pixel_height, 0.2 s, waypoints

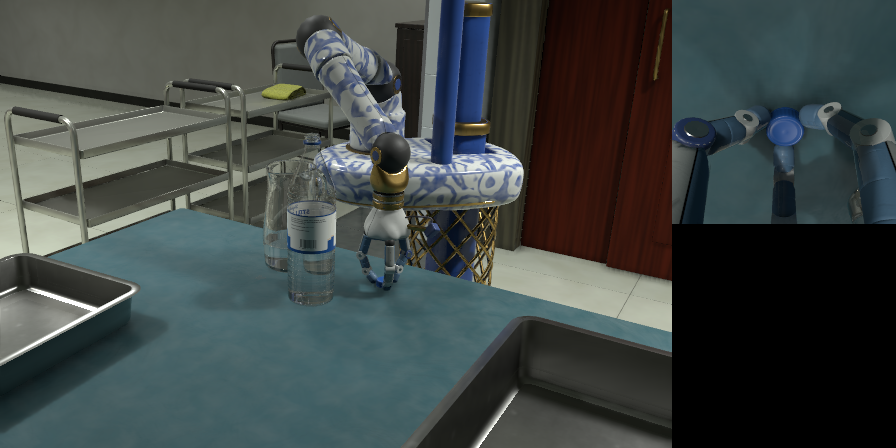R 108 571 1264, 0 100 0, -82 0 -57, 28, tips 0 -21 147, 19 11 148, -20 11 147. Camera 587, 1 34 94, 100 -2 0

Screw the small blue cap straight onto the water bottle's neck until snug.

R384277015500500500483t500514493i480488488m519489489
